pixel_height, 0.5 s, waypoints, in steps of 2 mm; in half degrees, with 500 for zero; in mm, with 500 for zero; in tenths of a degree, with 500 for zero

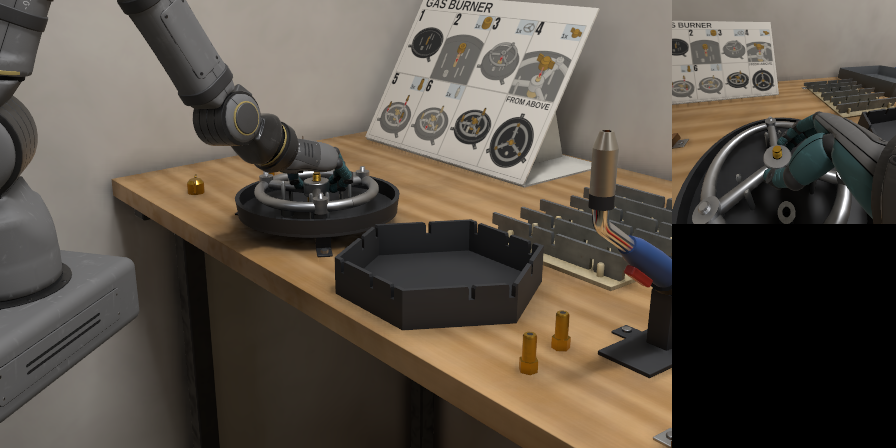R -35 342 1169, -3 70 71, 100 0 4, 35, tips 12 15 104, 17 62 105, 3 62 105. Base. Camera 1255, -1 33 94, 100 2 0

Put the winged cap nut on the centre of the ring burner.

R317181456500500500510t501495500i501506500m500506500 B500500500
